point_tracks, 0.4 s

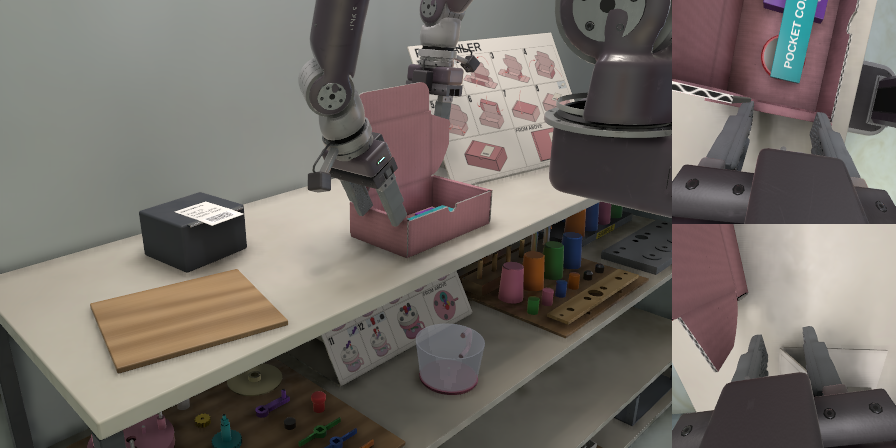R 173 -170 1218, -7 96 27, -70 -24 68, 38. L 67 -22 989, 36 71 60, 69 23 -69, 59. Base. Camera 404, -3 -93 -36
0: (434.8, 66.7, 1.186)
1: (440.0, 134.6, 1.199)
2: (415.4, 130.1, 1.238)
10: (351.9, 146.7, 0.917)
11: (398.7, 214.4, 0.962)
12: (360.3, 203.2, 1.016)
base: (0.000, 0.000, 0.000)

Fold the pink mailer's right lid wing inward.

0: (434.7, 66.7, 1.185)
1: (440.0, 134.7, 1.198)
2: (415.4, 130.2, 1.237)
10: (354.3, 152.9, 0.921)
11: (399.4, 220.9, 0.966)
12: (360.9, 208.7, 1.020)
